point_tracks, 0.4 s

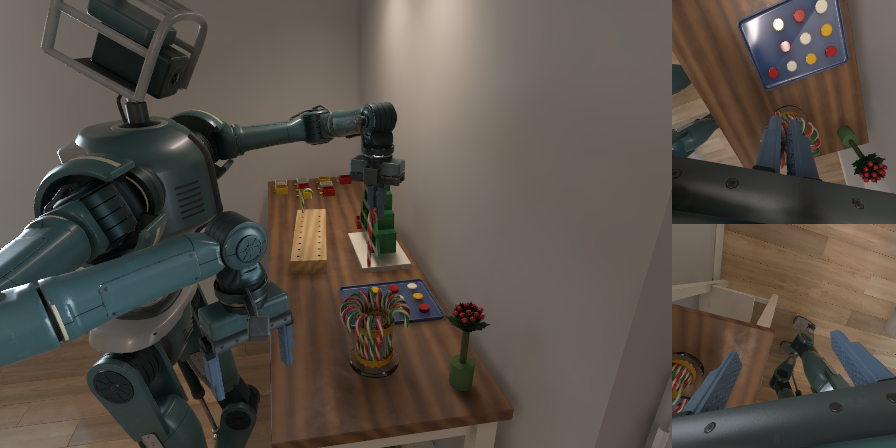R -117 211 619, 3 92 40, -80 26 -54, 96. L 92 -29 989, 2 91 40, 91 15 -39, 8. Base. Camera 679, -3 -92 -40
0: (243.0, 299.7, 0.571)
1: (287.8, 353.7, 0.650)
2: (213.9, 390.0, 0.588)
10: (376.7, 158.6, 0.940)
11: (381.5, 210.9, 0.983)
12: (369.9, 209.2, 0.994)
base: (0.000, 0.000, 0.000)

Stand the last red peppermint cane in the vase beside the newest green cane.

0: (242.9, 300.1, 0.571)
1: (287.8, 354.0, 0.650)
2: (213.9, 390.5, 0.588)
10: (390.3, 170.7, 0.857)
11: (391.1, 228.8, 0.893)
12: (386.5, 224.1, 0.916)
